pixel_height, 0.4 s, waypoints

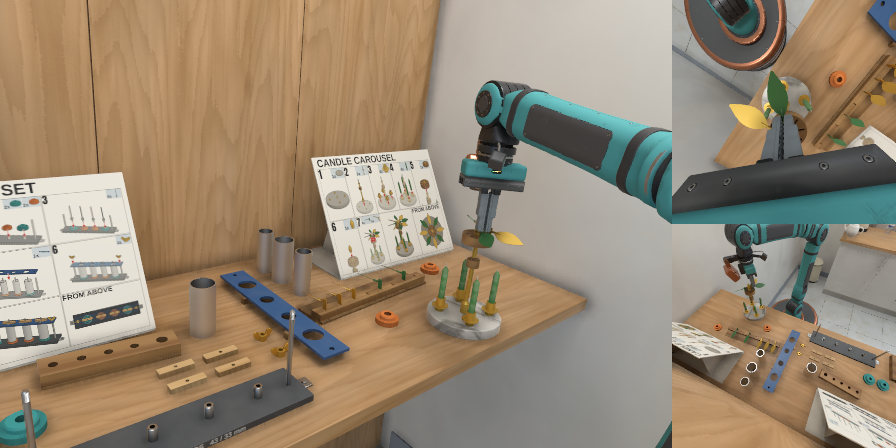R 308 293 934, -1 100 -7, -100 -1 4, 3. Camera 517, 3 32 95, 100 -8 0

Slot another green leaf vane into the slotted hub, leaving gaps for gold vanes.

R471200265503487500505
